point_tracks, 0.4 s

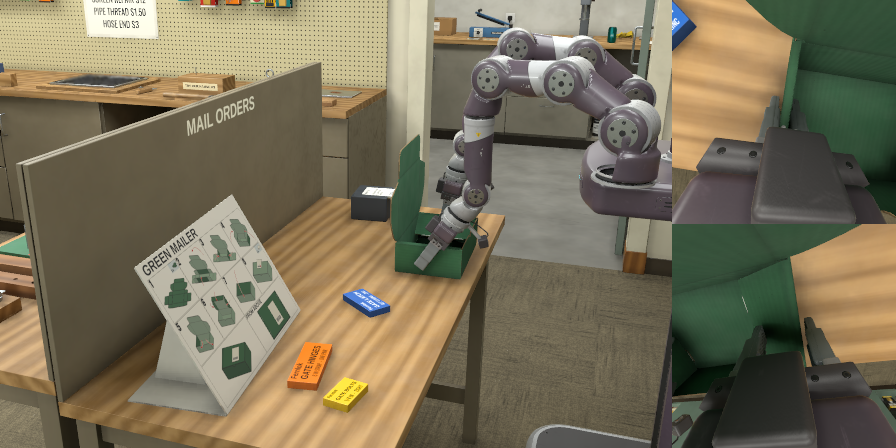R 301 -6 2061, -18 92 36, 34 -28 90, 56. L 214 94 1866, -53 76 39, 33 -24 91, 15. Base. Camera 752, -1 -94 -34
0: (455.5, 179.5, 2.018)
1: (442.4, 224.7, 2.027)
2: (448.1, 216.9, 2.095)
10: (449.9, 224.3, 1.819)
11: (423.1, 259.0, 1.882)
12: (419.9, 263.0, 1.850)
base: (0.000, 0.000, 0.000)

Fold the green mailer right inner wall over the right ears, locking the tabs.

0: (461.8, 186.6, 2.029)
1: (440.3, 228.2, 2.041)
2: (445.9, 220.7, 2.109)
10: (450.0, 224.6, 1.821)
11: (422.7, 259.9, 1.879)
12: (420.0, 263.1, 1.852)
